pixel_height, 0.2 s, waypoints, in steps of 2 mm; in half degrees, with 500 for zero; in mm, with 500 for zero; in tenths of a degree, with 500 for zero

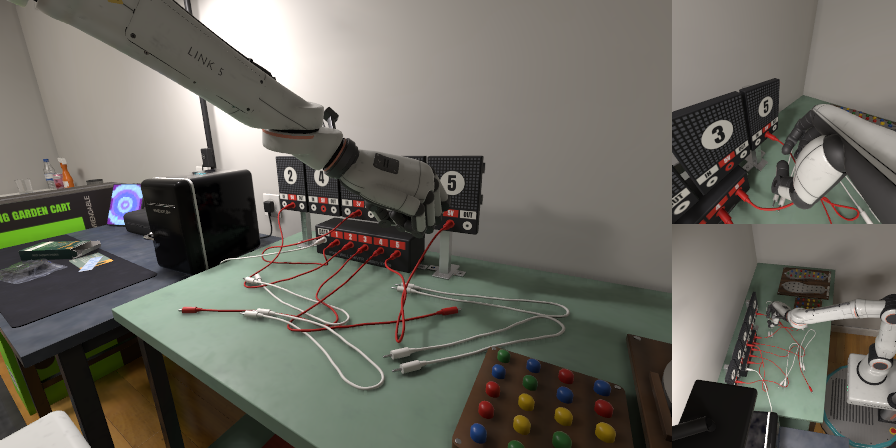R 135 180 587, 26 84 47, 94 -11 -33, 3, tips 24 49 155, 26 84 157, 9 62 105, -14 57 94, -31 56 84. Base. Camera 1097, -2 28 96, 100 6 0

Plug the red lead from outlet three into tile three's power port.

R389229454497472496501t500500500i500500500m500500500r500500500l501500499 B500500500
